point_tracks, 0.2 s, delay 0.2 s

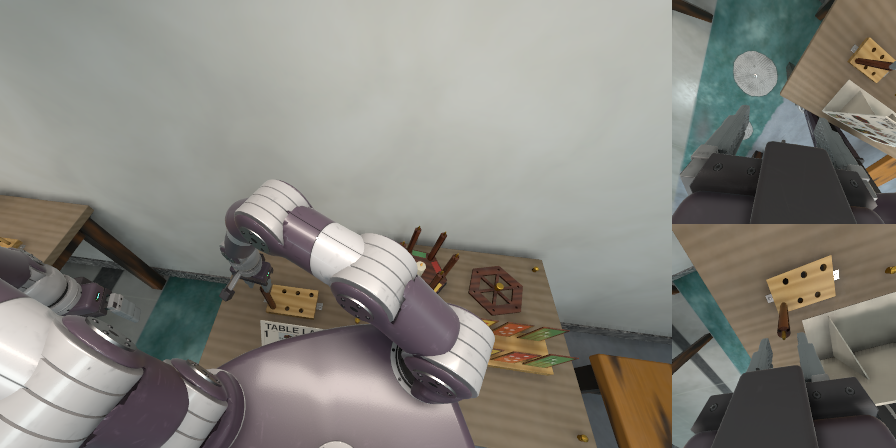R -221 175 831, -1 56 83, 96 23 -15, 38. L -479 201 603, 1 57 82, 98 -17 11, 94. Base. Camera 1019, 0 -56 -83
0: (248.9, 265.4, 0.732)
1: (249.7, 280.8, 0.836)
2: (268.1, 286.0, 0.827)
10: (62.5, 298.6, 0.504)
11: (136.1, 313.0, 0.610)
12: (78.3, 324.4, 0.597)
base: (0.000, 0.000, 0.000)

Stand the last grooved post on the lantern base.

0: (251.6, 268.2, 0.751)
1: (252.5, 282.4, 0.856)
2: (269.9, 288.6, 0.846)
10: (62.5, 298.7, 0.504)
11: (136.0, 313.1, 0.610)
12: (78.2, 324.4, 0.597)
